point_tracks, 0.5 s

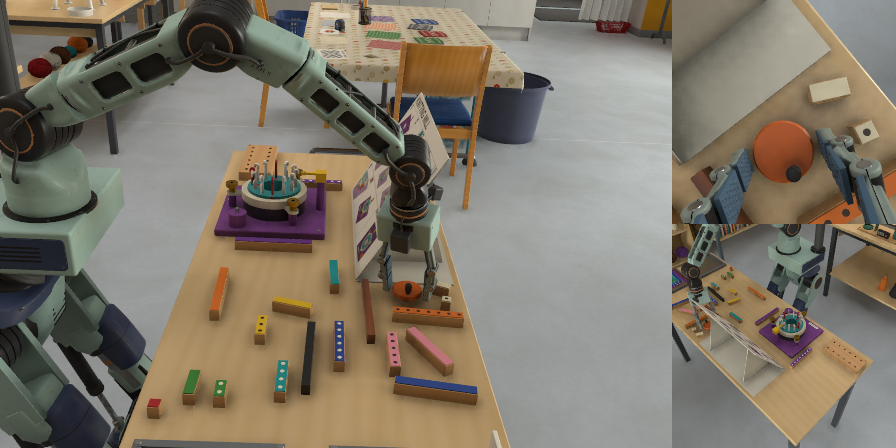R 132 112 1215, 6 75 66, 92 21 -32, 64. Base. Camera 686, 4 -89 -46
0: (407.3, 235.9, 1.136)
1: (384.9, 277.9, 1.229)
2: (428.4, 289.0, 1.201)
base: (0.000, 0.000, 0.000)

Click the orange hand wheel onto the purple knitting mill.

0: (407.1, 235.9, 1.136)
1: (389.9, 279.2, 1.226)
2: (423.0, 287.7, 1.205)
